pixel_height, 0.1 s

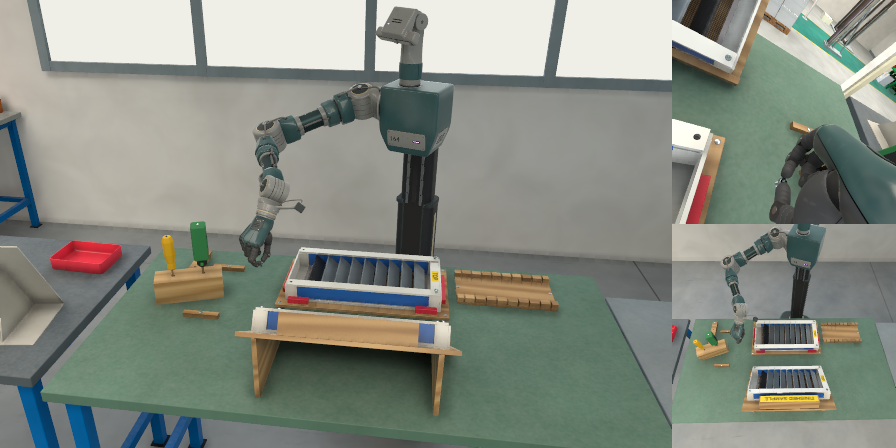R -216 837 1468, 0 100 0, -50 0 -87, 0, tips 18 36 106, 19 58 107, 7 45 64, -10 43 57, -22 41 52. Base. Camera 926, 0 43 90, 100 0 0

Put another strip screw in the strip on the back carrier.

R273267095500491500500t500503499i500497499m500500501r500499500l500500500 B500500500
